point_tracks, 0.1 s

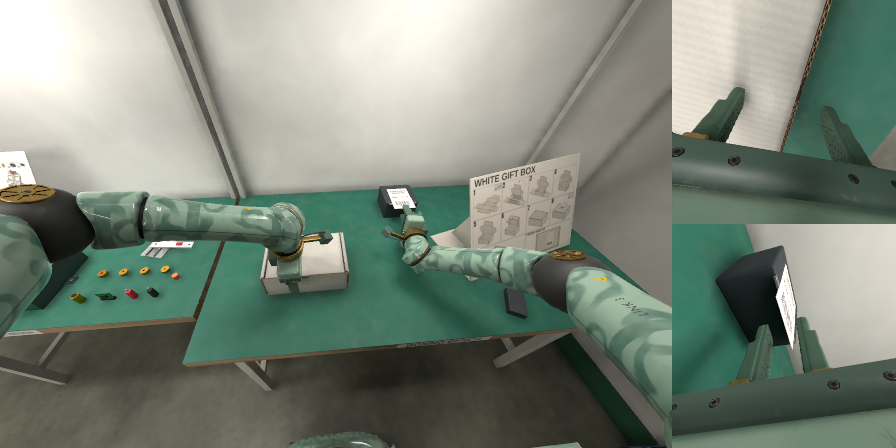R 236 -39 766, 5 -61 79, 1 -79 -61, 27. L -105 126 583, -2 58 81, 9 81 -58, 80. Base. Camera 587, 0 -71 -70
0: (411.7, 234.2, 0.671)
1: (402.7, 217.1, 0.780)
2: (405.4, 205.8, 0.751)
10: (287.5, 249.0, 0.486)
11: (294.3, 290.4, 0.554)
12: (294.8, 254.5, 0.612)
base: (0.000, 0.000, 0.000)

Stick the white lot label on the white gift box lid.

0: (410.1, 229.2, 0.686)
1: (401.5, 212.8, 0.795)
2: (403.9, 202.2, 0.768)
10: (287.4, 249.0, 0.487)
11: (294.0, 290.5, 0.555)
12: (294.5, 254.7, 0.613)
